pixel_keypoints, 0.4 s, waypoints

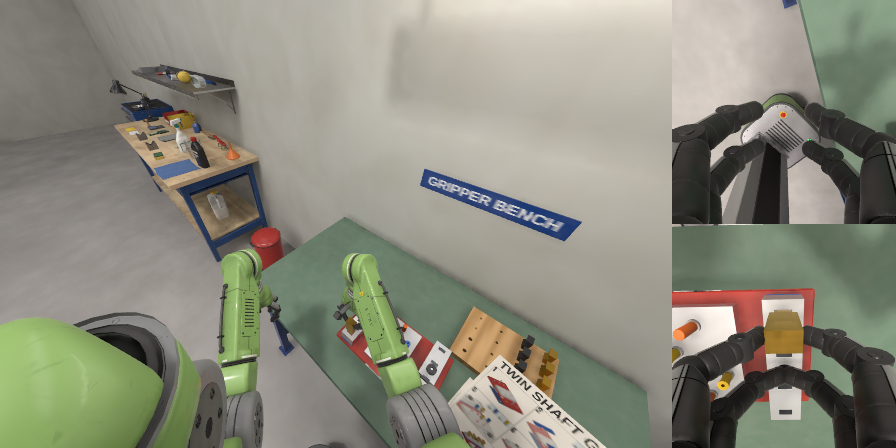R 62 309 733, 0 77 64, -72 -44 53, 23, tips 19 -19 146, 18 20 146, -18 5 142, -18 -5 141. L -233 299 719, 0 77 64, 90 -28 33, 33, tips 18 24 147, 18 -25 147, -18 -25 147, -18 25 146. Base. Camera 899, 0 -77 -64

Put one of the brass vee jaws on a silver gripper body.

R520611509521645514515637503t500531484i500458476m500473481r500527481 L418606500434633498421641502t500501500i500500500m500501500r500500500 B500500500
